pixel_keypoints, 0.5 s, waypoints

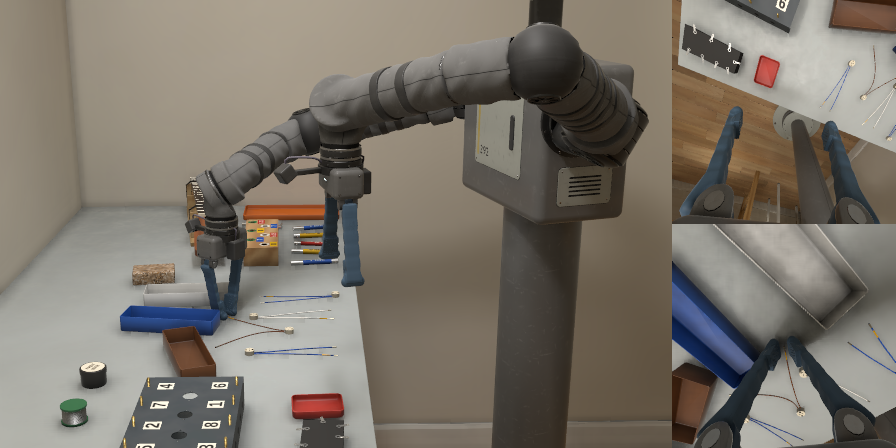R -219 170 1817, 0 96 27, 58 -22 79, 11. L 7 64 1454, 0 96 27, -26 -26 93, 124. Camera 1475, 0 -96 -27

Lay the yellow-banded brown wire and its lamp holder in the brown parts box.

R386543500385632503392627498 L504449500
